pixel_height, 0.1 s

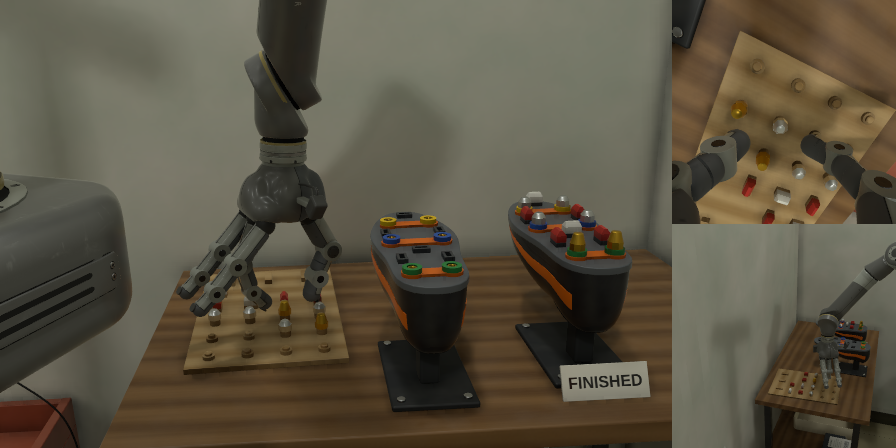R -84 353 833, -6 100 -3, -88 -7 -46, 46, tips 0 -44 176, 30 122 160, 0 26 178, -30 122 160. Base. Camera 427, -1 30 95, 100 3 0

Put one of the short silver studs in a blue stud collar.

R282290075500500500485t500512500i500503497m500496500r500503497 B500500500
